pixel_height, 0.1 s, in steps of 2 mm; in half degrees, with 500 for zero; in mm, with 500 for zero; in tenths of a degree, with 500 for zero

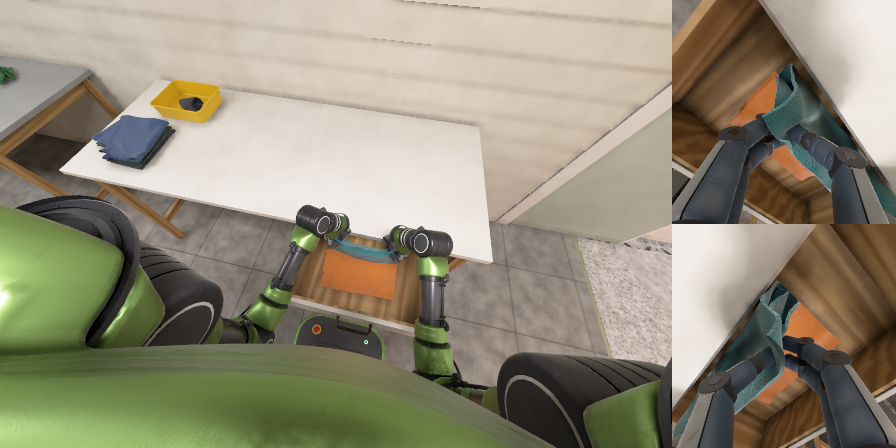R 204 753 295, -2 100 2, 56 3 -83, 4, tips 0 -16 145, 12 5 147, -12 4 147. L 5 753 342, 2 100 1, 85 -3 52, 0, tips 0 12 144, 12 -3 146, -12 0 145. Base. Camera 1583, 0 88 48, 100 0 0

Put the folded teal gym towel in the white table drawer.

R391257408502500501496t500516493i500487493m500486493 L335245408502500498500t500487495i500511494m500510495 B500500500
